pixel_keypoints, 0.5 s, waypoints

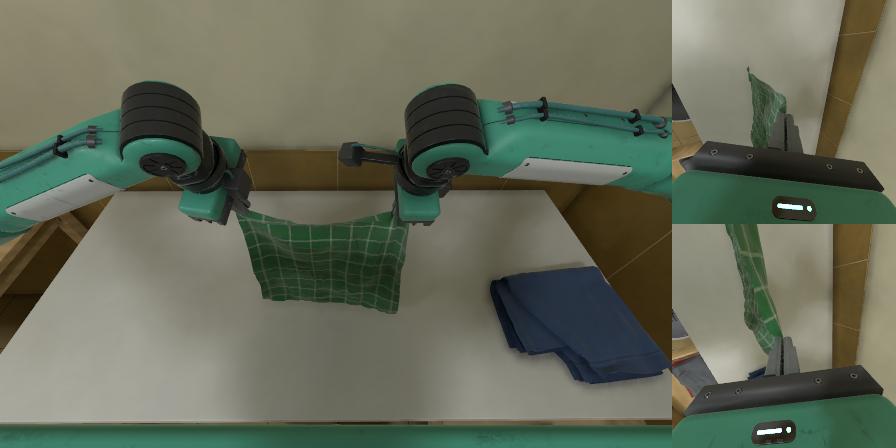R 107 -28 495, 0 30 95, 0 -95 30, 2. L -159 -31 495, 7 30 95, 18 -94 29, 1. Base. Head 0 49. Camera 1545, 0 -66 -75

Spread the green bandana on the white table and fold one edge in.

R589469436568524447567500452 L359465433403499449396521444 B500500500
